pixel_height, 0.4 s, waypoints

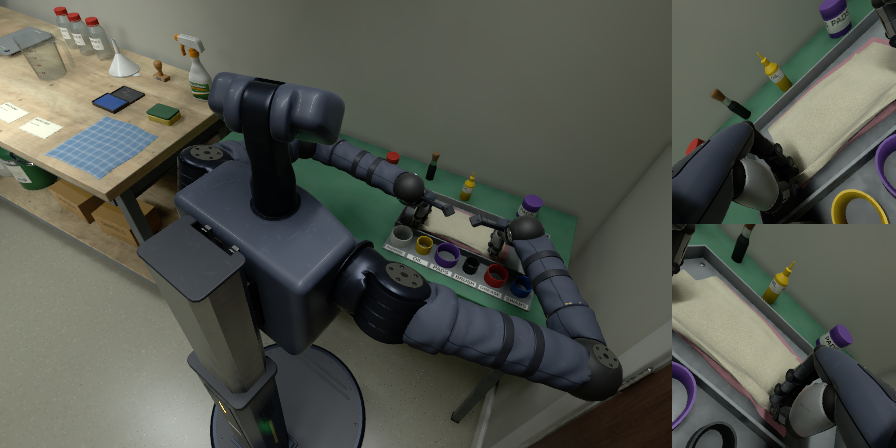R 454 839 655, 0 100 0, 35 0 94, 0, tips 16 34 123, 23 43 123, 5 44 124, -10 43 56, -22 42 51. L 268 840 755, 0 100 0, -59 0 -80, 0, tips 17 -34 124, 24 -48 125, 7 -47 126, -10 -43 56, -22 -42 51. Base. Camera 867, 3 75 66, 100 -3 0

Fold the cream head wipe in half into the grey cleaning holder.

R493248027500500500506t499496501i502514503m501515502r500498506l501498505 L419219027500500500502t498501500i501490501m500488500r500501503l500501503 B500500500
